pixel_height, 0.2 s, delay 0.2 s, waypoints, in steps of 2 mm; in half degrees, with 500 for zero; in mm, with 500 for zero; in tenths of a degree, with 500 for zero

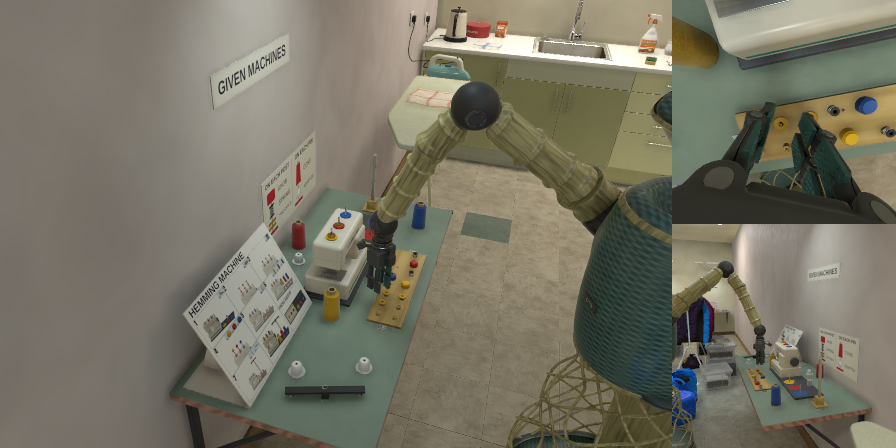R 158 1102 1385, 0 100 0, 73 0 68, 33. Base. Camera 1933, 1 54 84, 100 -2 0

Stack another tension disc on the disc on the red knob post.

R382293399500490500500 B500500500
